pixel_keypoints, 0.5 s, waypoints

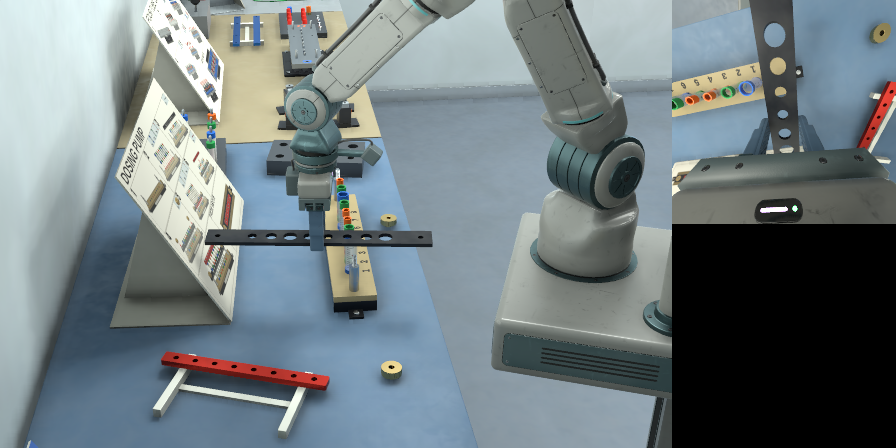R -29 18 1463, 2 87 49, -4 49 -87, 40. Base. Camera 844, -1 -88 -48

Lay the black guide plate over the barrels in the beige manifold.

R482377542488473526480480553
